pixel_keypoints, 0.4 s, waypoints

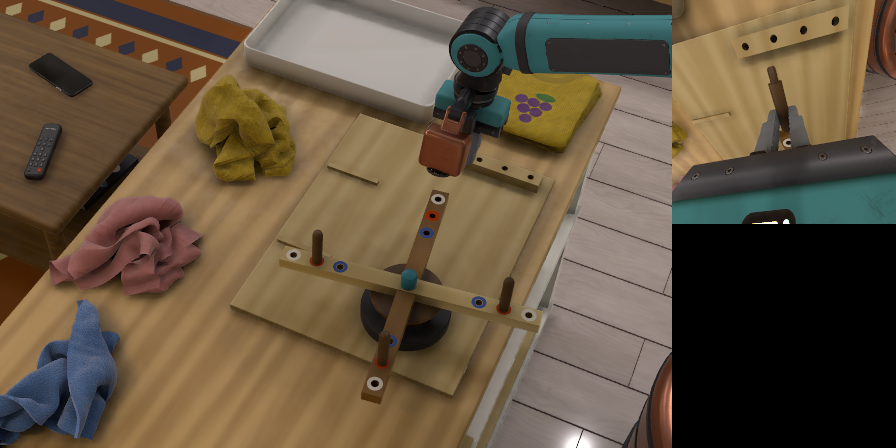R 210 -116 1726, -4 69 72, 90 34 -28, 15. Camera 1348, 2 -65 -76

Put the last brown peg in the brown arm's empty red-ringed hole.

R644288497613391469625397471
